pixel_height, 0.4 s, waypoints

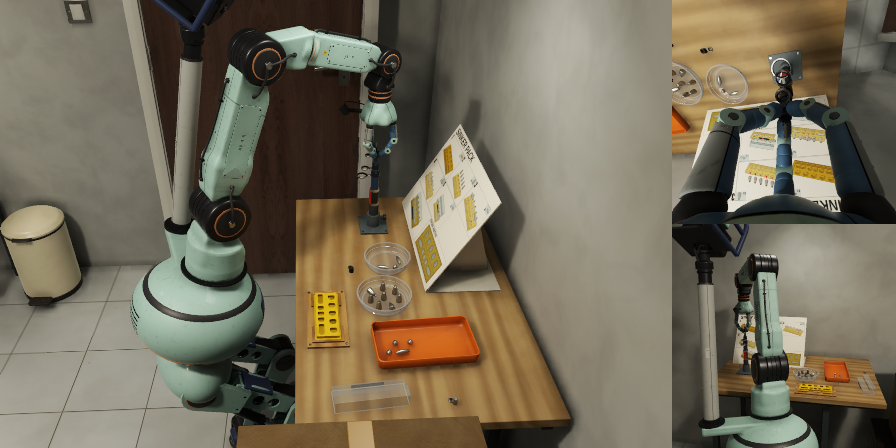R 111 745 1434, -2 100 -2, 59 3 80, 9, tips 0 -11 145, 12 5 145, -11 7 145. Base. Camera 987, 0 56 83, 100 0 0

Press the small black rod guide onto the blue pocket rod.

R375154233500500500503t500519488i474487481m525485481 B500500500
